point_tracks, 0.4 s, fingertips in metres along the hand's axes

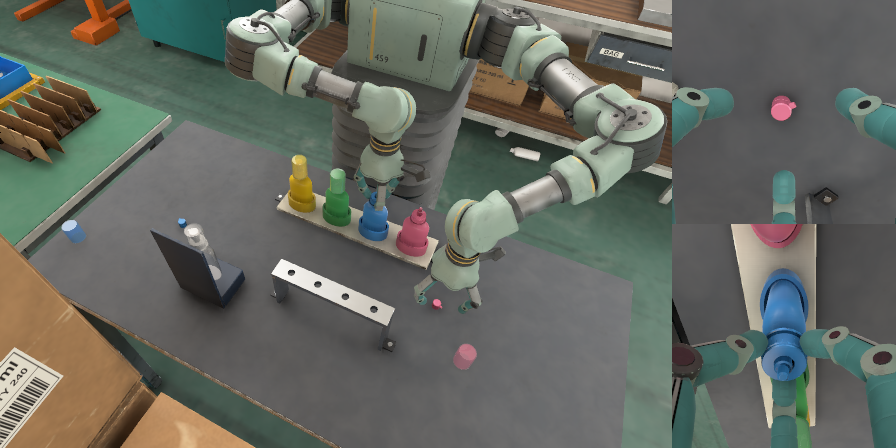R 93 -61 967, -2 62 79, -87 38 -31, 27, tips 0 -21 146, 19 10 146, -18 11 147. L 227 147 909, -2 61 79, 72 55 -41, 77, tips 0 47 147, 40 -23 147, -40 -23 147. Base. Camera 861, 1 -62 -79
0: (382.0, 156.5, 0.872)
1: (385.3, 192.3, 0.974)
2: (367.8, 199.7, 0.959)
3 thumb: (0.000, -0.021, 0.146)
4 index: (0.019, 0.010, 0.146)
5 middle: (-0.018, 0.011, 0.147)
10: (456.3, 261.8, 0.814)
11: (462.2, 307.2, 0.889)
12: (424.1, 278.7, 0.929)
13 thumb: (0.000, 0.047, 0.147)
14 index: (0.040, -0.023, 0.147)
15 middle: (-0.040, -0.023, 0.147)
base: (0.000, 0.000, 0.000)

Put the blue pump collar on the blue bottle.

0: (381.7, 157.5, 0.874)
1: (382.1, 199.7, 0.963)
2: (370.2, 193.6, 0.974)
3 thumb: (0.000, -0.018, 0.146)
4 index: (0.014, 0.009, 0.145)
5 middle: (-0.014, 0.008, 0.145)
10: (456.3, 262.0, 0.814)
11: (462.2, 307.3, 0.889)
12: (424.1, 278.9, 0.929)
